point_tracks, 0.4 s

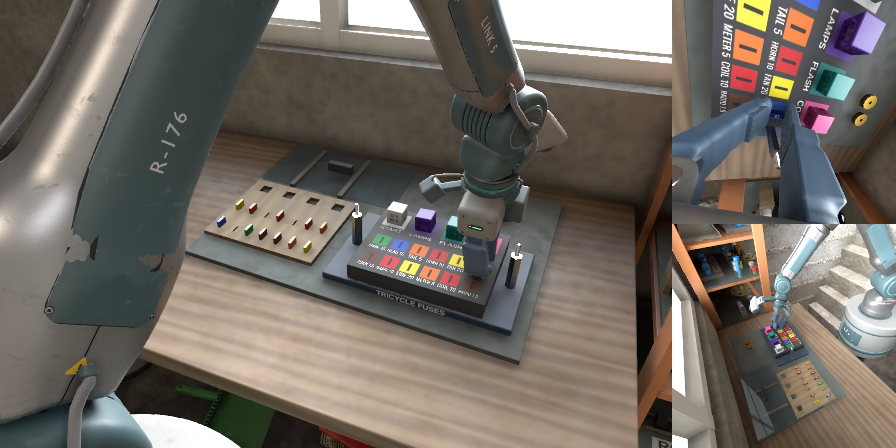R 208 43 751, 14 66 74, 43 -72 55, 17. Base. Camera 559, -4 -80 -60
0: (488.0, 194.7, 0.662)
1: (478.0, 263.5, 0.741)
2: (485.3, 243.9, 0.761)
base: (0.000, 0.000, 0.000)

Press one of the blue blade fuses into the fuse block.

0: (485.9, 206.7, 0.673)
1: (477.4, 268.9, 0.757)
2: (481.5, 258.2, 0.768)
